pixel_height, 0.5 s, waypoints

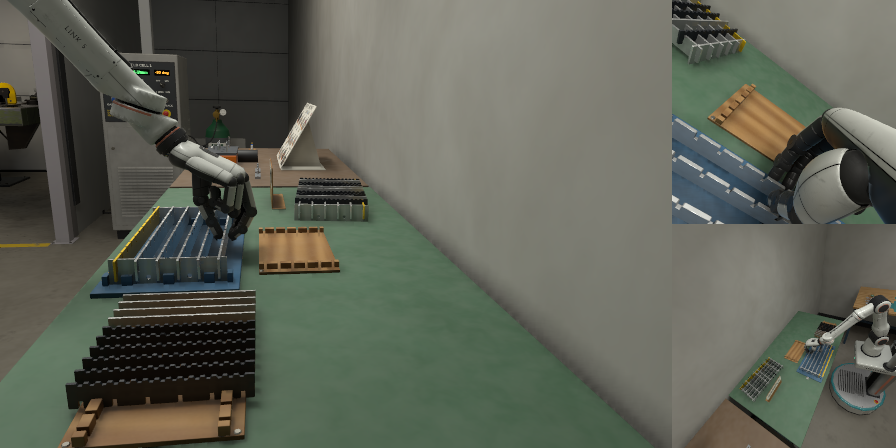R -222 292 998, 6 100 1, 99 -6 12, 8, tips 21 52 177, 34 82 178, 9 82 177, -14 60 80, -31 58 73. Base. Camera 344, 1 26 96, 100 -2 0

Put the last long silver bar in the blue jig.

R224220071500500500505t500495500i499501500m499501500r500498509l500497510 B500500500
